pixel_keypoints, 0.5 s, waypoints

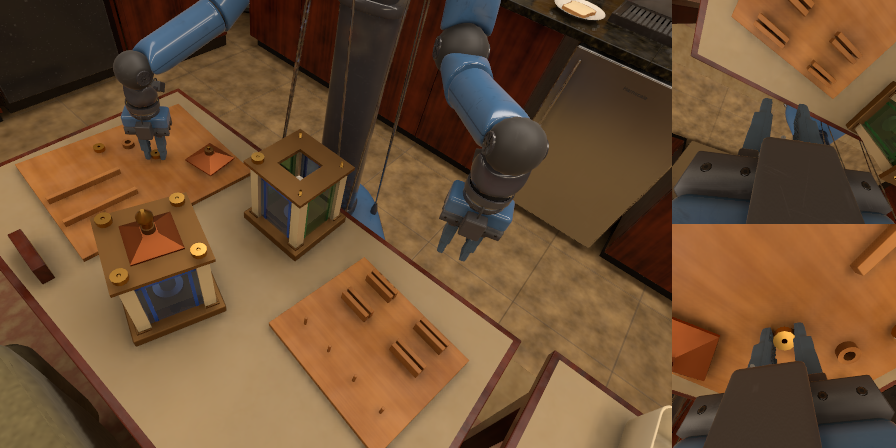R -443 -175 1022, -14 62 77, -99 -1 -17, 24. L 202 39 710, -13 63 77, -92 -36 14, 28. Base. Camera 765, 13 -62 -77

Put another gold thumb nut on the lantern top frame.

R316316423331381430322384429 L645463500 B500500500
